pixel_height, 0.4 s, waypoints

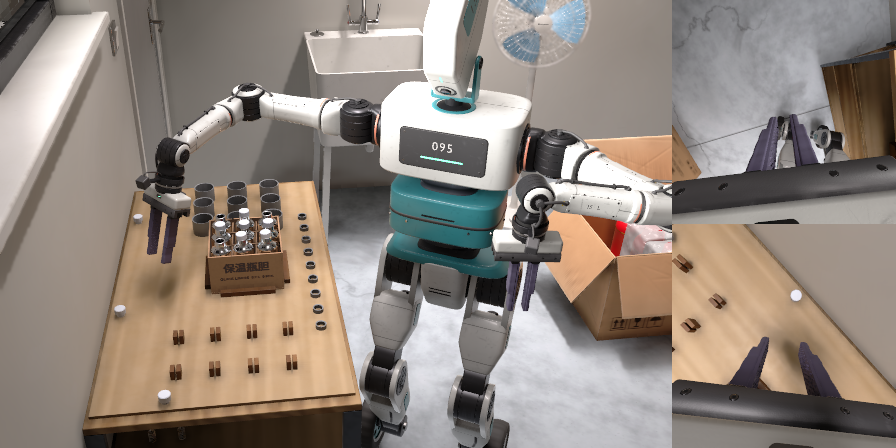R -433 1004 1530, -20 96 -22, -73 1 69, 48. L 376 938 1243, 0 100 0, -100 0 3, 20. Base. Camera 1145, 0 51 86, 100 0 0

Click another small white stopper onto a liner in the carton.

R123284091494490505500 L517302206500500500500 B500500500
